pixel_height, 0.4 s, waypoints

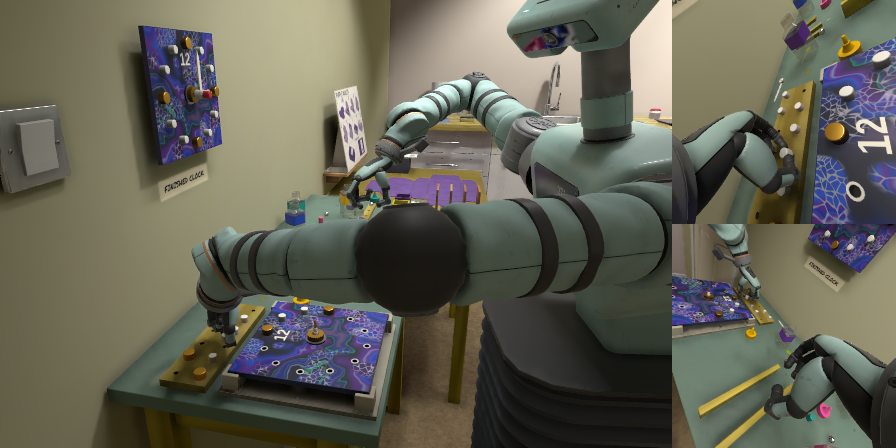R 68 292 908, 5 97 -25, -98 0 -20, 16, tips 13 19 90, 14 60 91, 5 36 62. L -180 415 617, 0 100 0, 51 0 -86, 4, tips 15 -26 90, 15 -48 91, 6 -37 61. Base. Camera 430, 0 34 94, 100 1 0

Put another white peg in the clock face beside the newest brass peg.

R369208138t500500500i500500500m500500499 L266313054500520500496t501491497i501508497m500500496 B500500500
